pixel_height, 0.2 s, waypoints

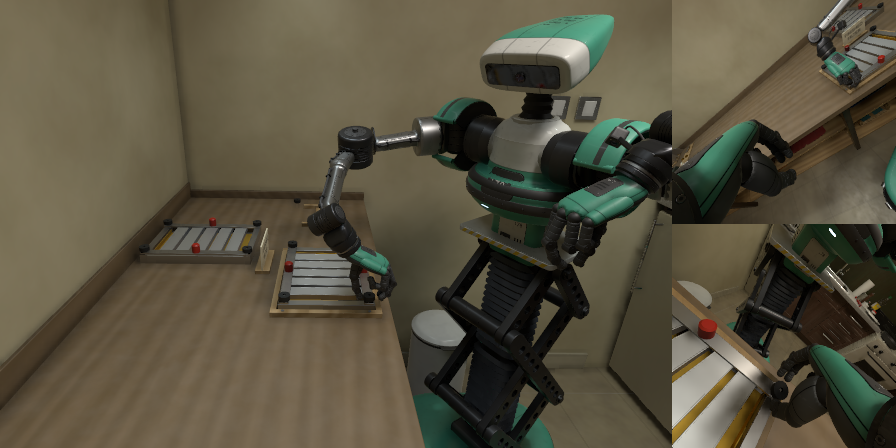R 93 524 858, 2 100 -1, 99 -1 15, 34, tips 15 23 124, 23 71 126, 7 71 125, -10 40 65, -21 39 59. L 365 288 589, 1 100 1, 100 -1 4, 16, tips 15 -31 125, 23 -61 126, 7 -62 126, -10 -40 66, -21 -39 59. Base. Camera 573, 1 38 93, 100 -3 0

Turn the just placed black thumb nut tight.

R369293048500442502501t499500500i500500500m500500500r500500499l500500500 L569257284500500500501t500500500m500500500r500500500l500500499 B500500500
